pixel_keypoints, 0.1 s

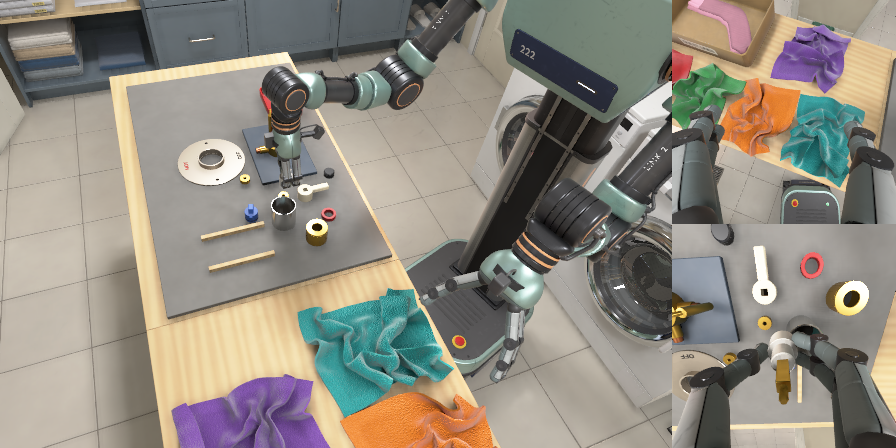R -113 -111 1104, -7 62 78, 35 75 -56, 23, tips 0 -23 145, 12 16 146, -12 17 146. L 193 165 726, -51 77 38, -62 -64 46, 126, tips 0 75 145, 12 -74 147, -12 -74 147. Base. Camera 933, 7 -62 -78

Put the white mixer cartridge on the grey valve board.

R454407472451457470455471478t500516494i500487495m500486495 L677575500 B500500500
